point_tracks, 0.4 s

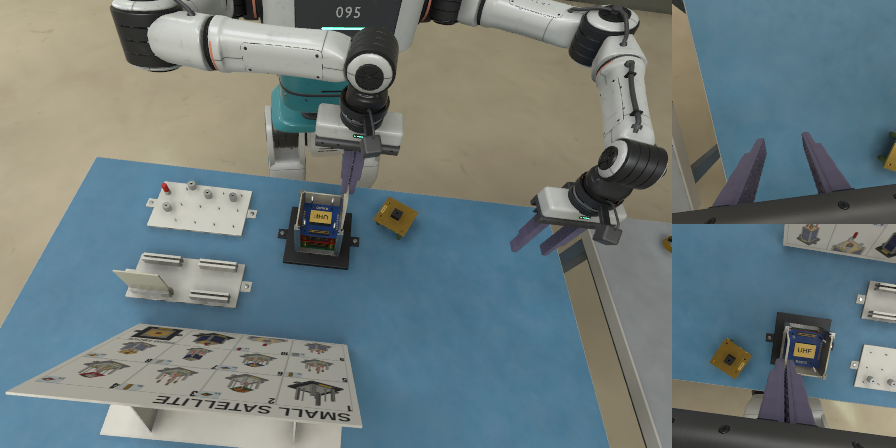R 23 -73 666, -9 51 86, -99 -12 -3, 2. L 399 46 728, -8 51 86, -99 -11 -3, 52. Base. Camera 1603, 8 -51 -86
0: (356.2, 138.6, 0.563)
1: (353.2, 184.9, 0.667)
2: (341.6, 183.5, 0.666)
10: (567.9, 214.4, 0.625)
11: (513.0, 243.4, 0.727)
12: (547.4, 247.2, 0.729)
base: (0.000, 0.000, 0.000)

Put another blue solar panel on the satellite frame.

0: (355.3, 142.8, 0.571)
1: (352.0, 187.8, 0.674)
2: (341.5, 186.6, 0.674)
10: (567.9, 214.3, 0.625)
11: (513.0, 243.3, 0.727)
12: (547.4, 247.2, 0.729)
